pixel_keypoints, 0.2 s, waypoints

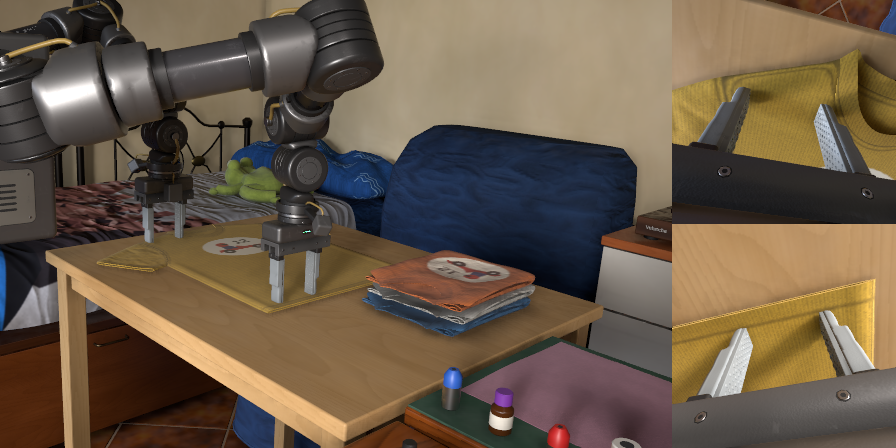R -69 110 1172, -5 97 24, -73 13 -67, 61. L -356 21 1462, -6 97 24, 72 -13 68, 59. Base. Camera 1193, 5 -97 -24

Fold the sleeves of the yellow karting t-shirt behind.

R460495500476593500439606501 L328431500 B500500500
